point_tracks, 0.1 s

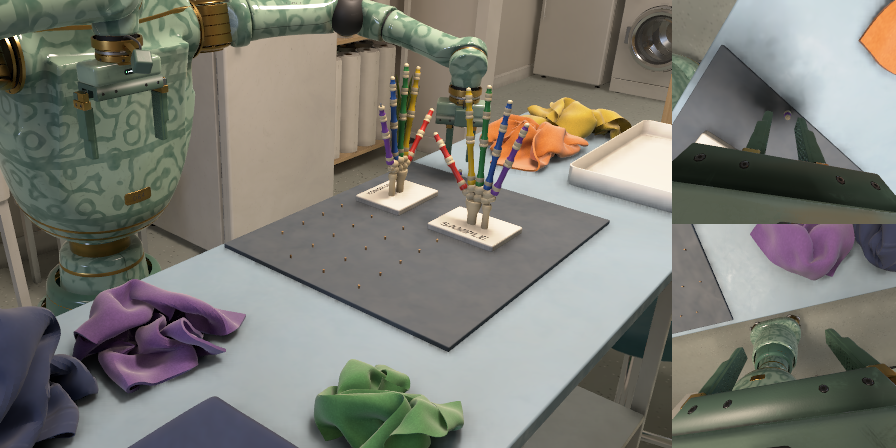R -308 -124 1067, -2 90 43, -65 31 -70, 110. L 268 -151 1577, -2 90 43, 98 10 -15, 32. Base. Camera 1391, 2 -90 -43
0: (118.0, 57.9, 1.015)
1: (162.3, 129.4, 1.112)
2: (87.6, 149.7, 1.021)
10: (463.1, 100.4, 1.526)
11: (469.5, 154.9, 1.573)
12: (445.5, 152.9, 1.581)
base: (0.000, 0.000, 0.000)

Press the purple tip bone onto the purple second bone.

0: (117.9, 57.9, 1.015)
1: (162.2, 129.4, 1.112)
2: (87.5, 149.8, 1.021)
10: (462.6, 101.9, 1.526)
11: (469.6, 156.4, 1.574)
12: (445.5, 154.6, 1.581)
